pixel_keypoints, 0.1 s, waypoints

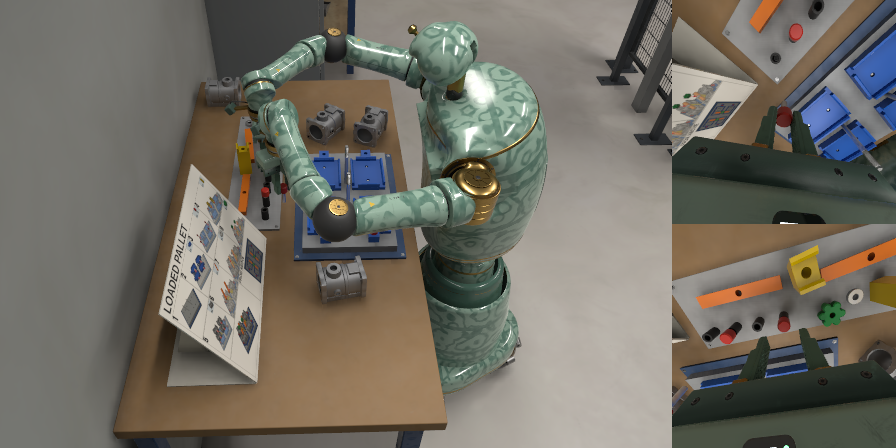R -195 -202 1586, 1 69 72, -3 -72 69, 42. L -133 -93 1424, -2 69 72, 85 -37 37, 20. Base. Camera 1104, 0 -70 -72

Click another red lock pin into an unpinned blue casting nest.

R425339500428403500430382500 L456395492461449489455453495 B500500501
